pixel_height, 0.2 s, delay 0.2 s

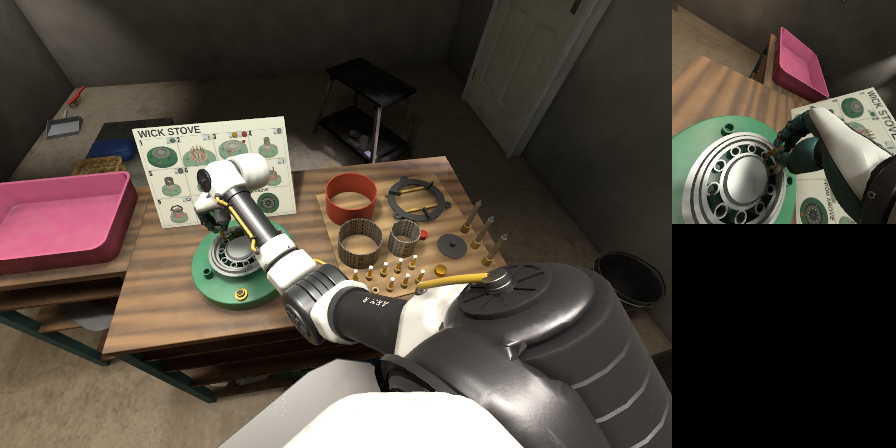R -295 620 479, -5 100 1, -98 -5 18, 0, tips 14 39 124, 24 55 125, 6 50 125, -10 43 56, -22 42 51. Base. Head -39 52. Camera 775, 0 79 62, 100 0 0

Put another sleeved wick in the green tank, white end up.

R220227151504500504500t502506498i497492497m500500500r500500500l500500500 B500500500 E500500
